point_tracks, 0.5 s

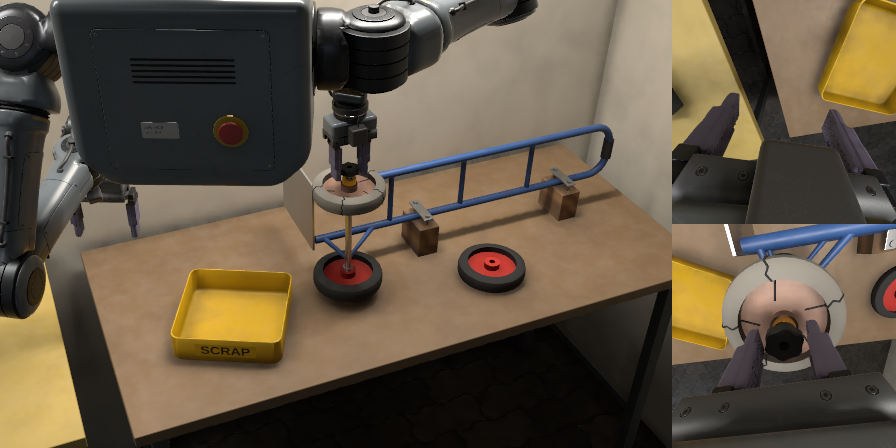R 26 -108 1757, 0 81 58, 91 -24 34, 48. L -429 7 1659, 0 81 58, 100 1 -1, 94. Base. Camera 1242, 0 -81 -58
0: (349.0, 115.3, 1.687)
1: (332.8, 172.5, 1.745)
2: (363.5, 165.0, 1.768)
10: (96.5, 172.7, 1.590)
11: (136.6, 227.2, 1.659)
12: (76.0, 226.5, 1.660)
base: (0.000, 0.000, 0.000)

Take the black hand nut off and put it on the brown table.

0: (349.3, 115.2, 1.687)
1: (335.1, 163.0, 1.774)
2: (362.0, 174.3, 1.740)
